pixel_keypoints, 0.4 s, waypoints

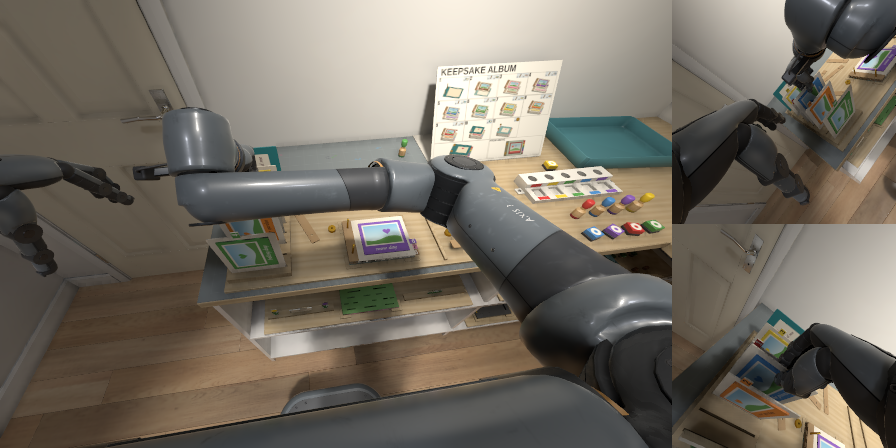R -196 -70 519, -1 57 82, -13 -82 56, 0, tips 17 39 122, 24 54 124, 6 54 124, -13 42 57. L -336 4 335, -1 62 79, -21 77 -60, 96, tips 17 13 122, 29 -106 123, 6 -107 125, -18 -107 121. Base. Head -8 52. Camera 573, 0 -62 -79

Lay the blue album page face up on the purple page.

R383374497404453497405442497t503524488i499487494m500487493r500500500 L154389500t500500500i500500500m500500500r500500500 B500500500
